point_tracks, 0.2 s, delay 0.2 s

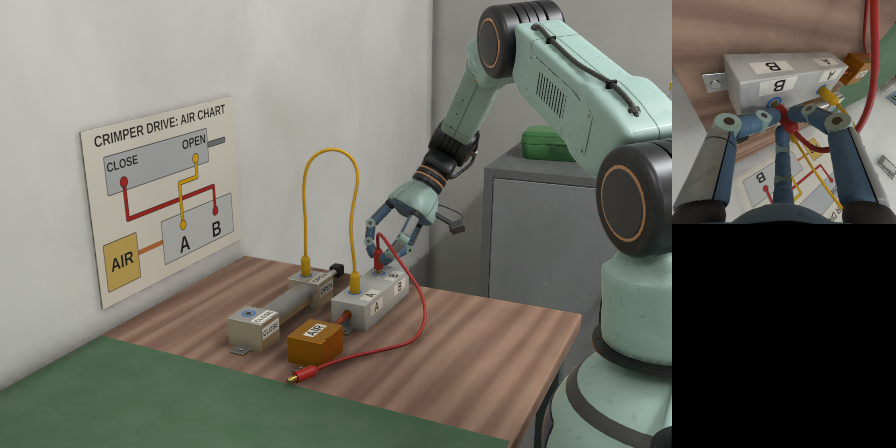R 82 57 1373, -54 83 -12, -55 -46 -69, 13, tips 0 -13 144, 14 6 145, -14 6 144. Base. Camera 557, -2 -95 -31
0: (415.6, 199.4, 1.388)
1: (385.2, 258.6, 1.385)
2: (375.7, 250.7, 1.362)
3: (0.000, -0.013, 0.144)
4: (0.014, 0.006, 0.145)
5: (-0.014, 0.006, 0.144)
base: (0.000, 0.000, 0.000)

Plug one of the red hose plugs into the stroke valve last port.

0: (415.2, 202.3, 1.391)
1: (383.0, 259.9, 1.383)
2: (377.3, 255.1, 1.369)
3: (0.000, -0.009, 0.142)
4: (0.000, 0.002, 0.137)
5: (0.000, 0.000, 0.136)
